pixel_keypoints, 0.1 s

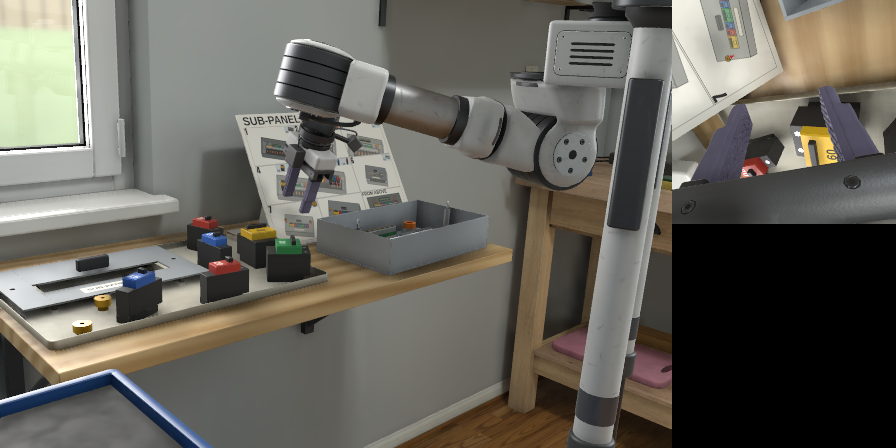R -77 -50 1367, -29 84 46, 55 54 -64, 54. Base. Camera 407, 4 -97 -24

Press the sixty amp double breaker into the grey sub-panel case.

R447381485426458481448481470 B500500500
